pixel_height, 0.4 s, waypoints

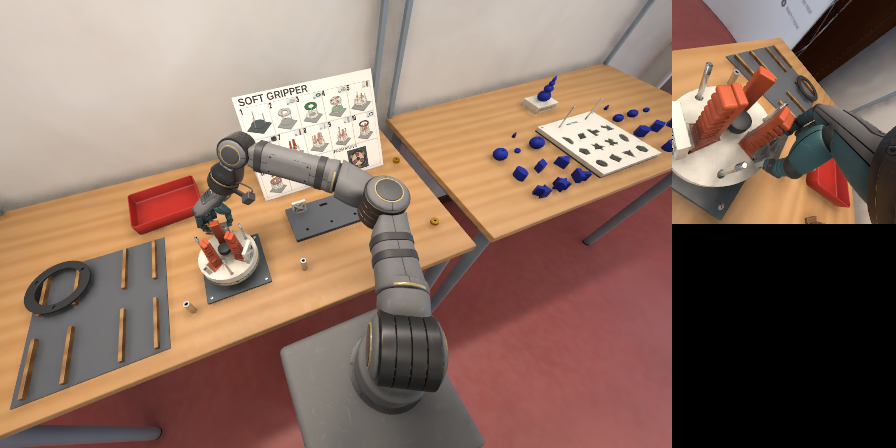R -290 557 405, 2 100 -1, -93 1 -38, 22, tips 13 15 104, 13 62 105, 5 37 53. Base. Camera 662, 0 80 59, 100 0 0

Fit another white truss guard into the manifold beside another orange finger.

R217225104500500500499t500500500i500500500m500500500 B500500500
